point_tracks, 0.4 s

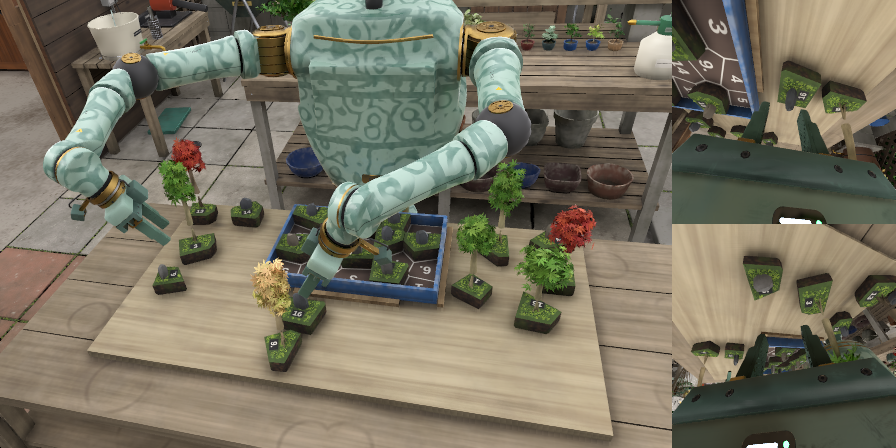R -349 13 1076, 56 55 62, -29 -57 77, 46. L -46 105 979, -38 61 70, -33 62 -71, 40. Base. Camera 794, -9 -78 -62
0: (112.6, 194.5, 1.001)
1: (161.9, 239.3, 1.050)
2: (160.6, 220.1, 1.101)
10: (334.3, 242.1, 0.895)
11: (303.5, 292.0, 0.958)
12: (315.5, 269.3, 1.000)
base: (0.000, 0.000, 0.000)

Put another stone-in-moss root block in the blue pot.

0: (112.7, 194.3, 1.002)
1: (162.1, 239.1, 1.051)
2: (160.7, 219.9, 1.102)
10: (332.9, 247.5, 0.894)
11: (300.6, 296.8, 0.955)
12: (312.6, 274.1, 0.998)
